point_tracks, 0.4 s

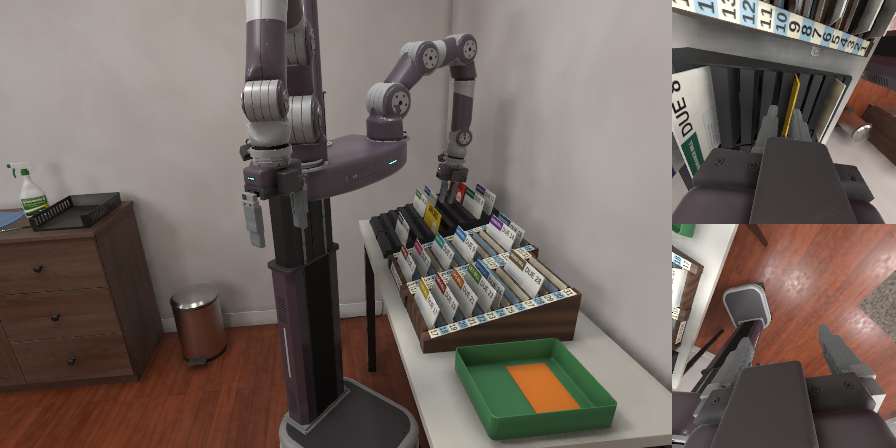R -101 11 739, 5 93 37, -64 31 -70, 94. L 393 -88 1457, -13 93 34, -99 -10 -11, 20. Base. Camera 671, -5 -93 -37
0: (271.8, 163.8, 0.695)
1: (301.0, 219.2, 0.779)
2: (254.5, 239.6, 0.699)
10: (452.7, 165.5, 1.416)
11: (439.7, 197.8, 1.455)
12: (450.4, 199.0, 1.459)
base: (0.000, 0.000, 0.000)

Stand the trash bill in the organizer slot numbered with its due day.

0: (272.0, 163.7, 0.695)
1: (301.2, 219.1, 0.779)
2: (254.7, 239.5, 0.699)
10: (441.9, 159.6, 1.515)
11: (429.8, 189.9, 1.555)
12: (439.9, 191.0, 1.559)
